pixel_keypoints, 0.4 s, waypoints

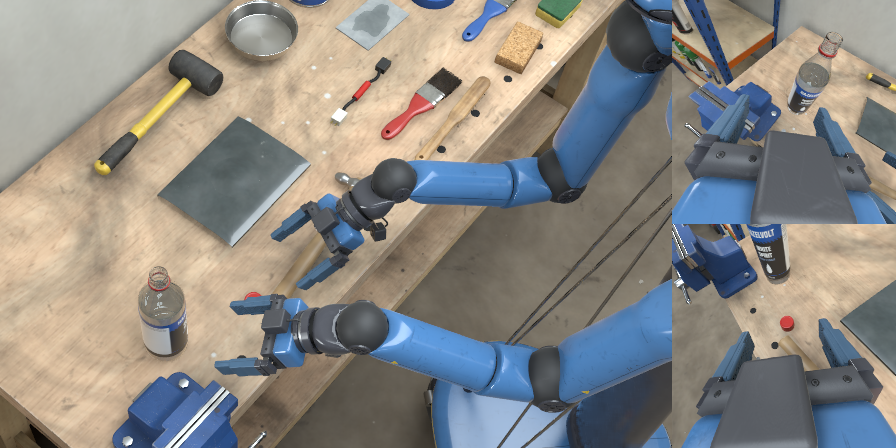R -74 59 1917, -76 59 27, -44 -78 45, 94. L -159 175 1730, -88 11 45, 17 -83 54, 94. Camera 2655, 8 -53 -84

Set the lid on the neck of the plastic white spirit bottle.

R507508519 L463677521405637520389732521
